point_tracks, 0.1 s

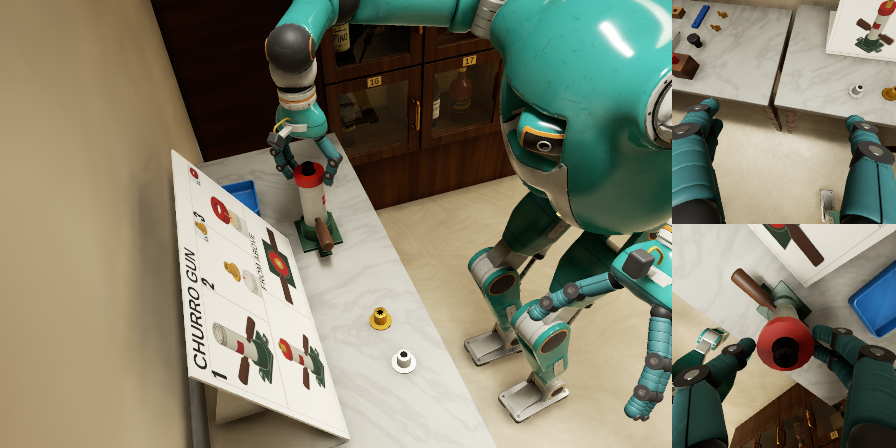R -48 -92 913, 8 72 69, -88 -27 39, 59, tips 0 -39 145, 12 37 146, -12 37 146. L 286 149 578, -54 80 28, -42 -54 73, 126, tips 0 75 145, 12 -74 147, -12 -74 147. Base. Camera 711, -9 -72 -69
0: (299.5, 114.6, 0.830)
1: (327.4, 177.2, 0.898)
2: (289.9, 167.1, 0.928)
3: (0.000, -0.039, 0.145)
4: (0.012, 0.037, 0.146)
5: (-0.012, 0.037, 0.146)
10: (660.7, 272.7, 0.544)
11: (539.9, 310.6, 0.632)
12: (640.1, 404.5, 0.525)
13: (0.000, 0.075, 0.145)
14: (0.012, -0.074, 0.147)
15: (-0.012, -0.074, 0.147)
base: (0.000, 0.000, 0.000)

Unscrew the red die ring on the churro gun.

0: (299.3, 114.6, 0.830)
1: (320.5, 180.5, 0.893)
2: (296.7, 164.0, 0.933)
3: (0.000, -0.034, 0.145)
4: (0.012, 0.032, 0.146)
5: (-0.012, 0.032, 0.146)
